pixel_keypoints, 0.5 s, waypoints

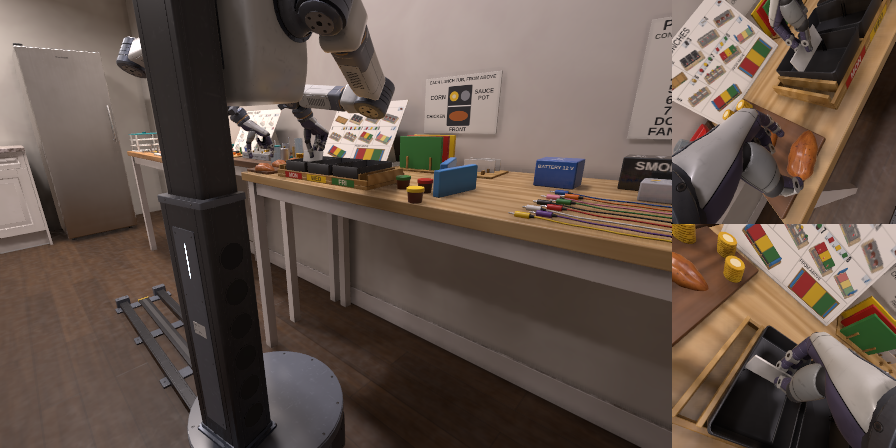R -85 -260 1281, -6 97 23, 73 -12 68, 0, tips 15 41 124, 24 52 126, 7 53 125, -10 43 56, -22 41 51. L -299 -278 1375, 3 95 30, -98 8 -18, 45, tips 15 -6 124, 15 -88 125, 6 -44 74, -10 -40 66, -21 -39 60. Base. Camera 1069, -4 -95 -30

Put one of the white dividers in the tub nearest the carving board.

R473346488473397497480395502t509546468i491472484m498480487r500499500l501499501 L422349500416396499435395501t500500500i500500500m500500500r500500500l500500500 B500500500
